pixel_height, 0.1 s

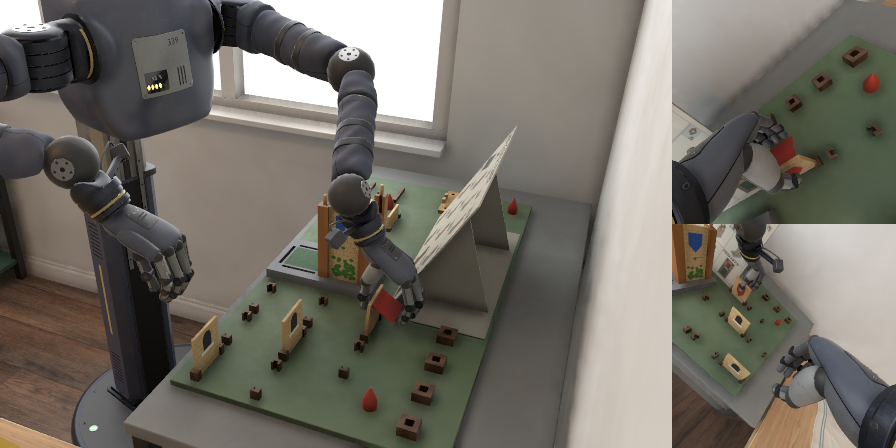R -247 570 844, 0 100 0, 98 0 -17, 17, tips 15 31 125, 21 63 125, 4 62 126, -13 63 121, -28 65 109. L 99 715 986, -12 99 5, -92 -13 37, 58, tips 15 -11 125, 21 -83 126, 4 -83 125, -13 -84 122, -27 -86 109. Base. Camera 784, 1 48 88, 100 -2 0

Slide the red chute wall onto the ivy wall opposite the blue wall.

R163283214500500500501t500500500i500500500m500500500r500499500l500500500 L383309069500500500491t500496500i500505500m500505501r500505500l500504500
